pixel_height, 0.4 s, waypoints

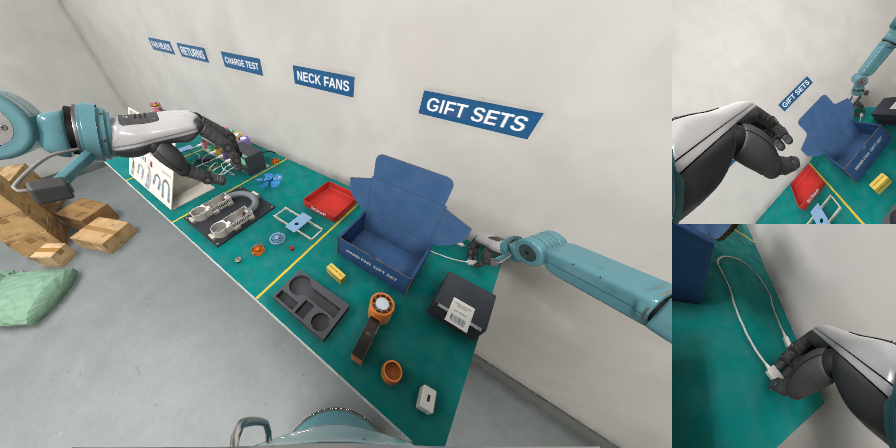R 440 593 413, 0 100 -1, -3 1 100, 13, tips 14 32 125, 21 61 126, 4 57 126. L -183 206 325, 41 86 28, -71 50 -50, 21, tips 15 -29 124, 21 -65 126, 4 -65 125. Base. Head 0 46. Camera 608, 0 72 70, 100 0 0

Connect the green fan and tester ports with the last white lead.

R474260014500500500487t501506498i500496499m500498499 L225170402t500500500i500500500m500500500 B500500500 E500499
